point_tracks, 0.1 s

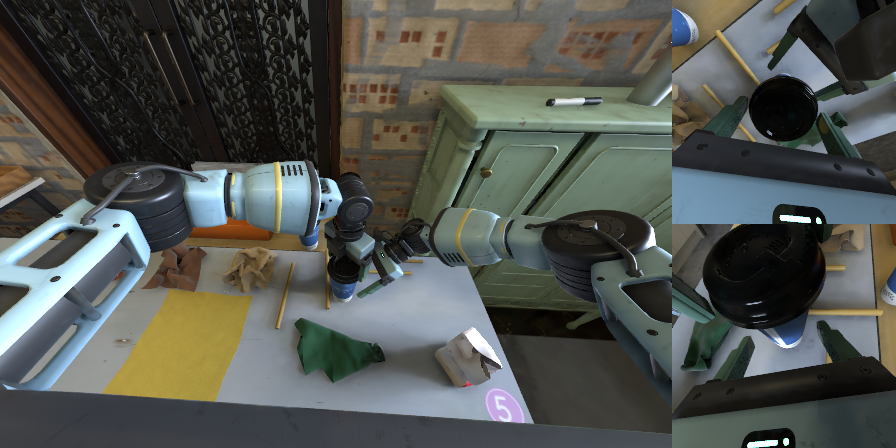R 56 155 635, -75 60 28, -29 -68 67, 88. L 27 101 571, -1 70 71, 70 51 -50, 96. Base. Head 3 45. Camera 628, 0 -71 -71
0: (389.6, 254.0, 0.602)
1: (361.9, 294.7, 0.599)
2: (348.5, 262.3, 0.671)
10: (347.9, 230.6, 0.485)
11: (362.9, 276.9, 0.542)
12: (329.9, 249.5, 0.599)
base: (0.000, 0.000, 0.000)
head: (0.054, 0.786)

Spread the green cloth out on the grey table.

0: (389.6, 253.9, 0.602)
1: (361.9, 294.5, 0.599)
2: (348.5, 262.1, 0.672)
10: (347.5, 232.0, 0.489)
11: (362.3, 277.6, 0.546)
12: (330.3, 251.0, 0.603)
